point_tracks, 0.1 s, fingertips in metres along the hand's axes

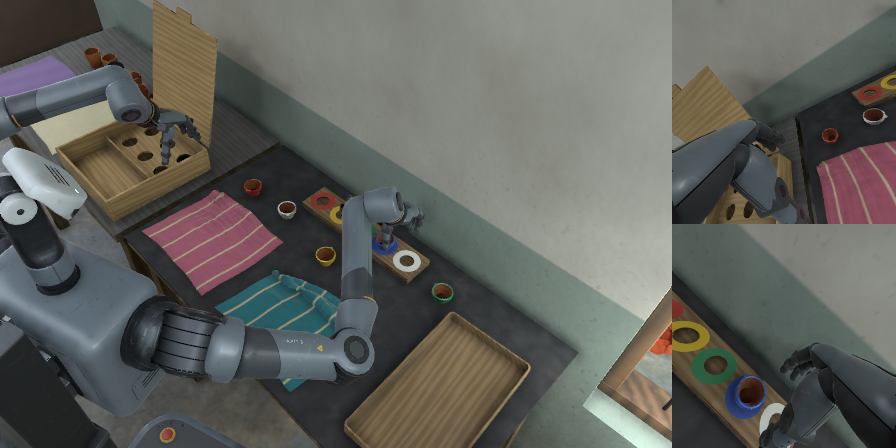R 154 22 1415, -1 69 73, 60 -58 55, 79, tips 16 -2 124, 28 94 125, 6 94 125, -17 94 121. L -402 -198 1426, 0 68 73, -45 65 -61, 96, tips 17 13 122, 29 -106 123, 6 -107 125, -18 -107 121. Base. Camera 1945, 0 -68 -73
0: (399.3, 198.0, 1.328)
1: (384.5, 243.4, 1.388)
2: (405.3, 220.5, 1.443)
3 thumb: (0.016, -0.002, 0.124)
4 index: (0.028, 0.094, 0.125)
5 middle: (0.006, 0.094, 0.125)
6 ring: (-0.017, 0.094, 0.121)
10: (168.9, 107.0, 1.338)
11: (164.5, 159.0, 1.390)
12: (192.6, 133.5, 1.461)
13 thumb: (0.017, 0.013, 0.122)
14 index: (0.029, -0.106, 0.123)
15 middle: (0.006, -0.107, 0.125)
16 ring: (-0.018, -0.107, 0.121)
base: (0.000, 0.000, 0.000)

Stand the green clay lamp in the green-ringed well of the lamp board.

0: (414.7, 208.6, 1.299)
1: (399.4, 254.9, 1.357)
2: (418.5, 230.4, 1.414)
3 thumb: (0.016, -0.001, 0.124)
4 index: (0.028, 0.093, 0.125)
10: (169.0, 107.0, 1.337)
11: (164.6, 159.1, 1.390)
12: (192.7, 133.6, 1.460)
